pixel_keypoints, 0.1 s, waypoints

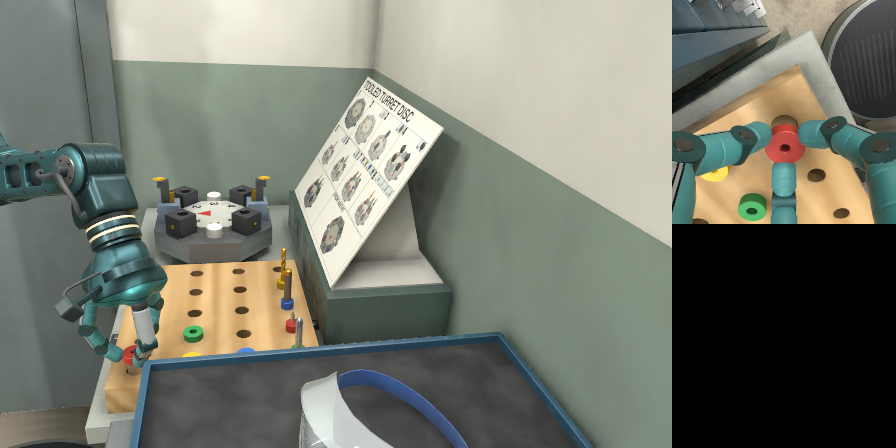R -269 167 702, -6 91 42, -67 -35 66, 24, tips 0 -19 152, 18 10 152, -18 10 152. Base. Camera 1387, 6 -91 -42

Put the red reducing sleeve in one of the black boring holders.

R309463505323593512313580498t500511494i485491492m515492492 B501500501
